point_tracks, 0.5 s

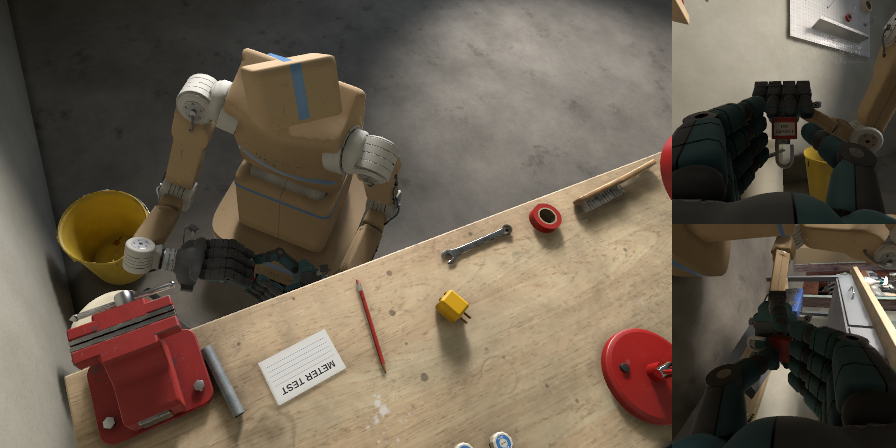R -253 128 1286, 93 18 32, 37 -47 -80, 13, tips 0 -21 180, 43 18 183, 14 18 183, -14 18 183, -43 18 182. L -209 136 1310, -87 -23 -44, -3 -87 50, 50, tips 0 39 180, 43 -36 184, 14 -36 184, -14 -36 184, -43 -36 184. Camera 1707, 13 -50 -86
0: (196.6, 263.2, 1.247)
1: (240.6, 272.3, 1.299)
2: (243.1, 267.6, 1.272)
3: (0.000, -0.021, 0.180)
4: (0.043, 0.018, 0.183)
5: (0.014, 0.018, 0.183)
6: (-0.014, 0.018, 0.183)
7: (-0.043, 0.018, 0.182)
10: (298.8, 279.6, 1.363)
11: (260.3, 260.6, 1.327)
12: (259.0, 283.9, 1.292)
13: (0.000, 0.039, 0.180)
14: (0.043, -0.036, 0.184)
15: (0.014, -0.036, 0.184)
16: (-0.014, -0.036, 0.184)
17: (-0.043, -0.036, 0.184)

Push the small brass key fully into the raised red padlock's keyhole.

0: (196.6, 263.2, 1.247)
1: (241.0, 271.3, 1.293)
2: (242.6, 268.5, 1.277)
3: (0.000, 0.005, 0.167)
4: (0.043, 0.009, 0.179)
5: (0.014, 0.011, 0.181)
6: (-0.014, 0.011, 0.181)
7: (-0.043, 0.009, 0.179)
10: (297.0, 279.2, 1.360)
11: (258.4, 260.3, 1.325)
12: (257.0, 283.4, 1.290)
13: (0.000, 0.038, 0.180)
14: (0.043, -0.034, 0.184)
15: (0.014, -0.034, 0.184)
16: (-0.014, -0.034, 0.184)
17: (-0.043, -0.034, 0.184)
